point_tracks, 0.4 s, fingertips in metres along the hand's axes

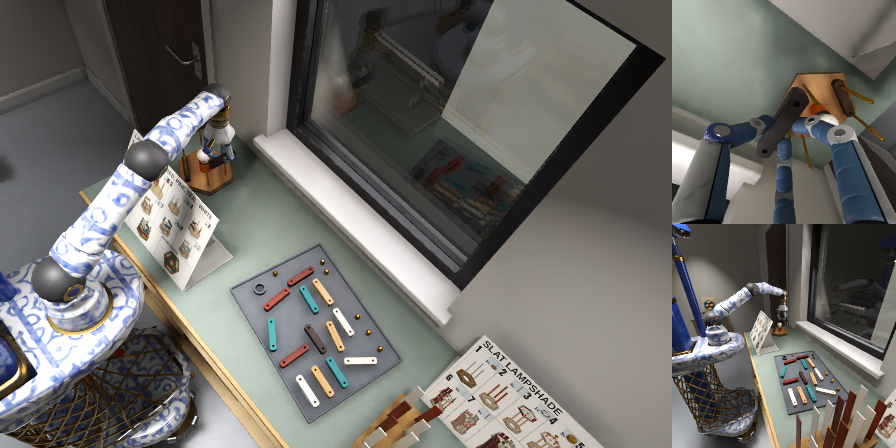R -371 -222 1559, -15 54 83, -69 -66 30, 23, tips 0 -22 147, 15 10 146, -16 10 146. Base. Camera 1423, 15 -53 -83
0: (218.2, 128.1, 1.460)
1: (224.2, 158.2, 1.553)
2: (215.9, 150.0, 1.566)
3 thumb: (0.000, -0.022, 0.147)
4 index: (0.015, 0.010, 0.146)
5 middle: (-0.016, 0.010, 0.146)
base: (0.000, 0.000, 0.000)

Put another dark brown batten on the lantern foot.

0: (211.0, 123.4, 1.478)
1: (215.9, 151.7, 1.574)
2: (210.7, 146.8, 1.581)
3 thumb: (0.000, -0.015, 0.144)
4 index: (0.011, 0.007, 0.144)
5 middle: (-0.012, 0.007, 0.144)
